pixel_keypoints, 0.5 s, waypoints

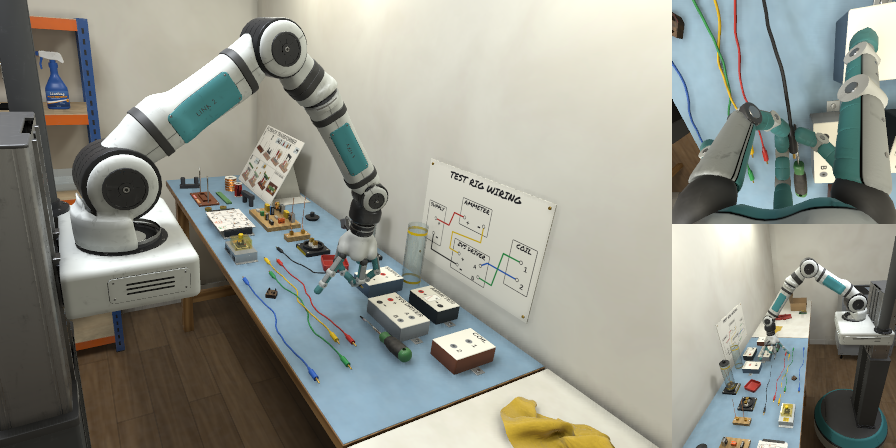R 37 148 1220, -17 87 46, 82 38 -42, 5, tips 0 -2 131, 100 -33 140, 13 16 130, -7 5 131, -100 -33 140. Base. Camera 665, 7 -93 -36

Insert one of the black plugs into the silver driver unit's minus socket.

R562512404542563423548570426t500511489i500500500m493493494r509491491l500500500 B500500500
